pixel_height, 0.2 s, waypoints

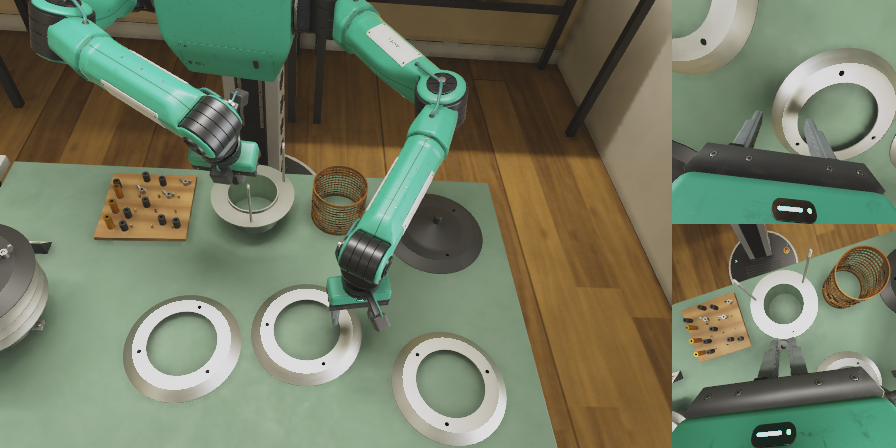R -138 711 661, 5 92 39, 99 -1 -11, 15. L 102 896 472, 1 100 0, -99 1 -16, 62. Camera 945, 6 79 62, 100 -8 0

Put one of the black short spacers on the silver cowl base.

R243176236500500500486 L352315049
